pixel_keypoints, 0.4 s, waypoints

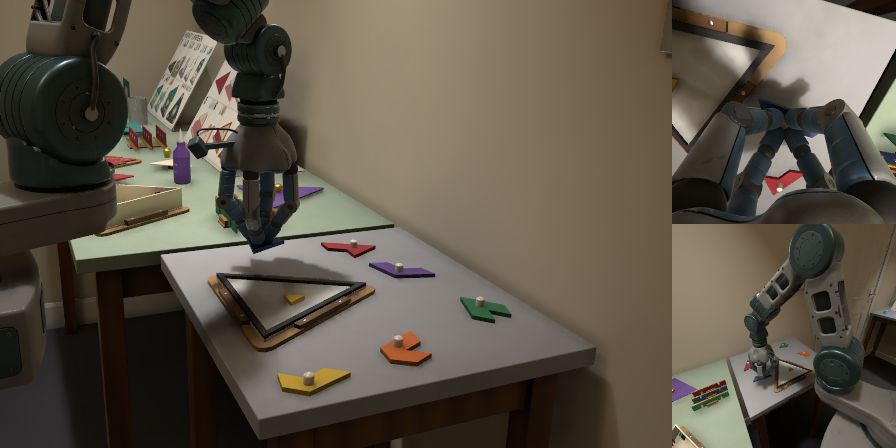R -113 8 1079, -2 95 31, 15 -30 94, 7, tips 0 -14 158, 15 0 156, 0 12 157, -12 0 157. Base. Camera 402, 3 -95 -30

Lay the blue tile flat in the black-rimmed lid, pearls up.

R418397465412521472425518457t500505497i497501499m499494497r506501497 B501500500
